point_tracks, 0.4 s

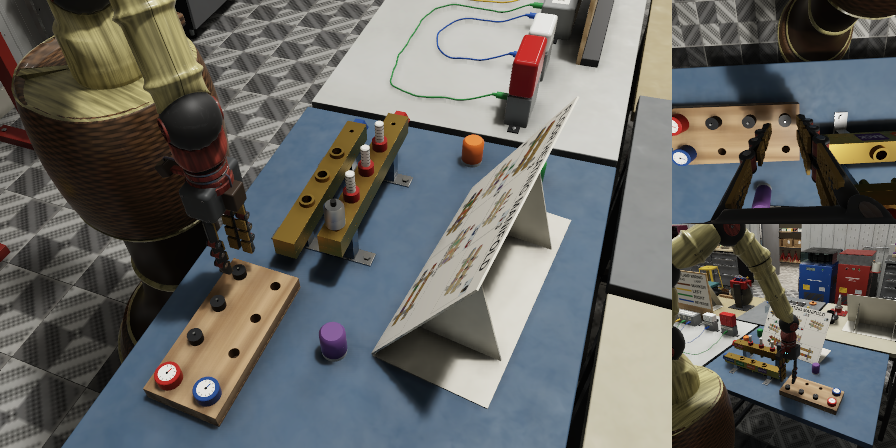R -172 47 1024, 8 67 74, 40 -70 59, 41. Base. Camera 859, -8 -68 -73
0: (215.7, 200.7, 0.936)
1: (222.3, 264.6, 1.006)
2: (240.4, 238.0, 1.042)
base: (0.000, 0.000, 0.000)

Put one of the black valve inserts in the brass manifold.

0: (216.5, 205.7, 0.945)
1: (222.7, 268.9, 1.015)
2: (240.8, 242.7, 1.051)
